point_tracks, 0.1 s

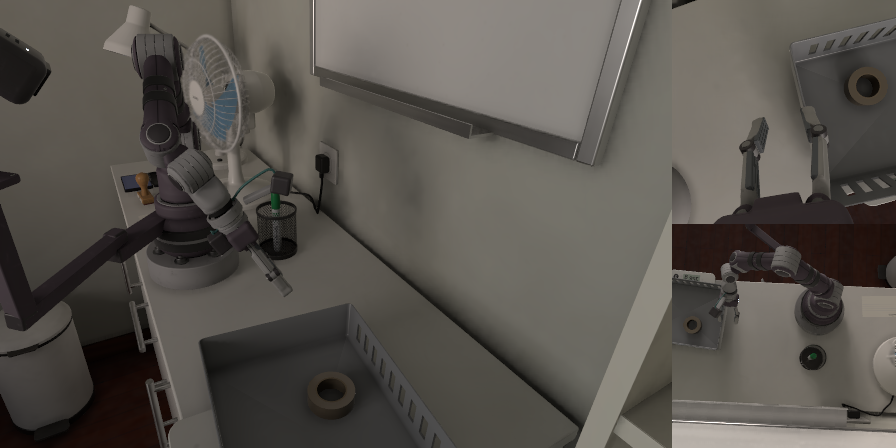R -82 75 615, 48 73 49, 39 33 -86, 36. Camera 475, 2 -89 -45
0: (224.6, 212.9, 0.557)
1: (270.8, 268.4, 0.640)
2: (281.7, 285.8, 0.591)

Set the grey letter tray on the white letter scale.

0: (216.0, 186.7, 0.563)
1: (263.0, 244.7, 0.647)
2: (273.2, 260.0, 0.598)
